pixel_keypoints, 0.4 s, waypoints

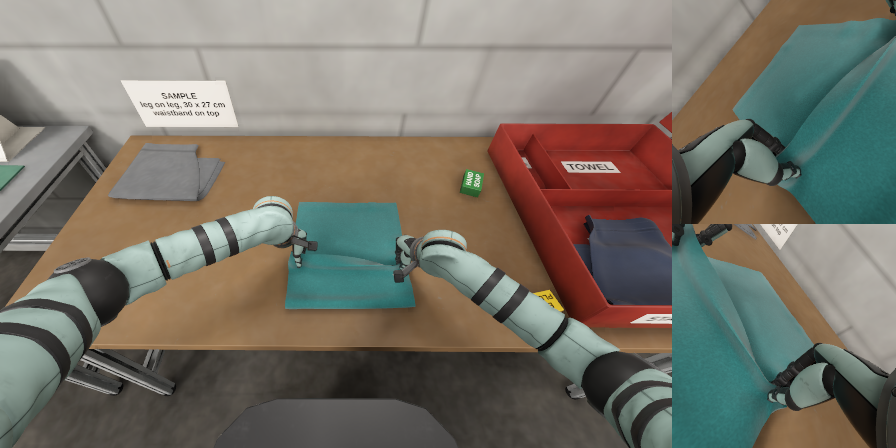R 160 95 738, 0 63 78, -22 -76 62, 0, tips 13 31 105, 18 42 106, 3 41 106. L -90 90 744, 1 84 54, -17 54 -83, 0, tips 14 -30 105, 18 -43 106, 4 -37 104. Base. Head 0 49. Camera 1466, 0 -63 -78

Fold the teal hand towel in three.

R573514504565563504562553504t506542473i496472483m502486491 L459490511461557504464546512t505458473i496527484m501511492 B500499500 E501500
